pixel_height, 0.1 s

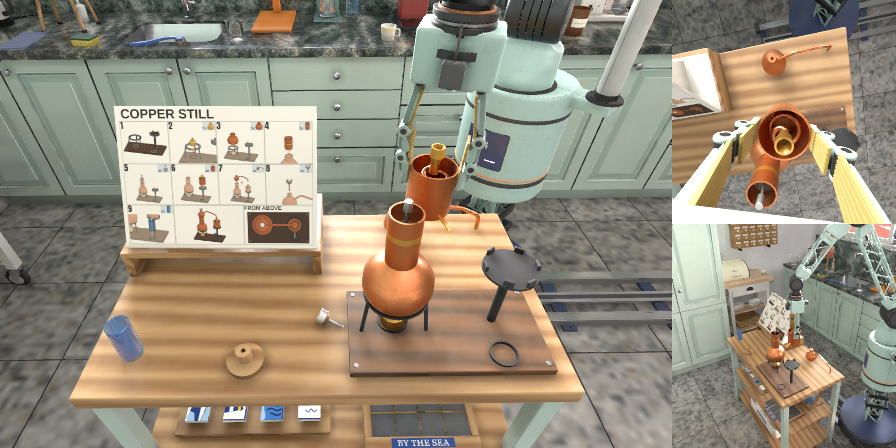R 171 398 612, -2 100 0, 95 2 -31, 82. Base. Camera 702, 0 65 76, 100 0 0

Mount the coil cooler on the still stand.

R464179299500511498491 B500500500
